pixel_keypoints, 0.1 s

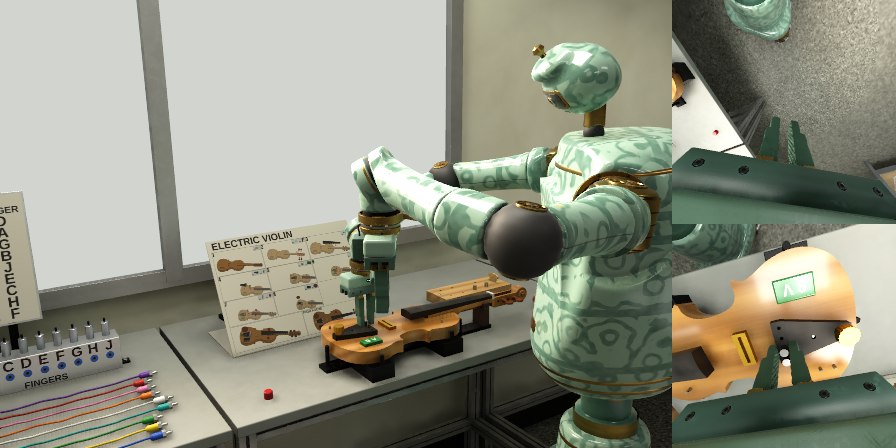R 71 230 1556, 3 97 23, -88 14 -46, 16. L 75 128 1049, 4 97 23, -12 23 -96, 13. Base. Camera 684, -3 -97 -23

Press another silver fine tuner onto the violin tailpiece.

R527566499537635501521640498 L543510500 B500500500
